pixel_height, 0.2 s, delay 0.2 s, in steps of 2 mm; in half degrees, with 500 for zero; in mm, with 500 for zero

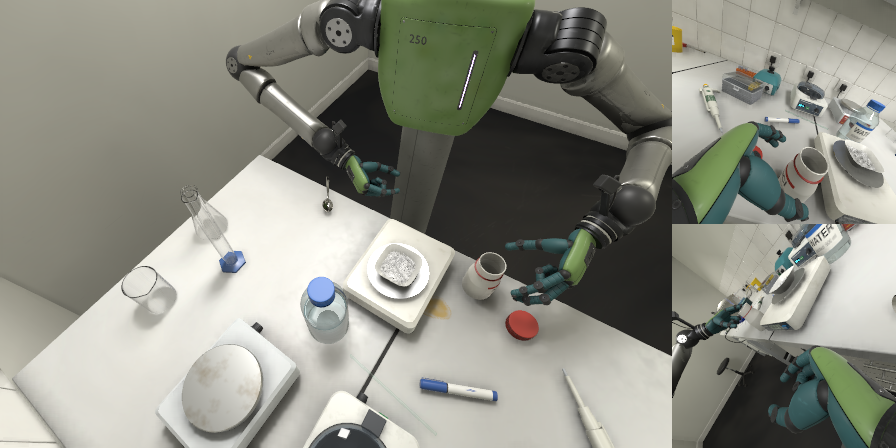R 121 669 594, 98 19 -5, -10 24 -97, 22, tips 15 21 125, 15 72 126, 6 43 74, -9 41 66, -21 40 60. L 318 598 293, -82 56 13, 17 1 99, 91, tips 15 6 124, 24 -100 125, 6 -100 125, -10 -40 66, -21 -39 59. Camera 1593, -4 82 57, 100 5 0

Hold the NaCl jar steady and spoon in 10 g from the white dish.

R387187446470520513499t500500500i500499500m500500500r500500500l500500500 L515269497500500500501t500500500i500499500m500500500r500500500l500500500
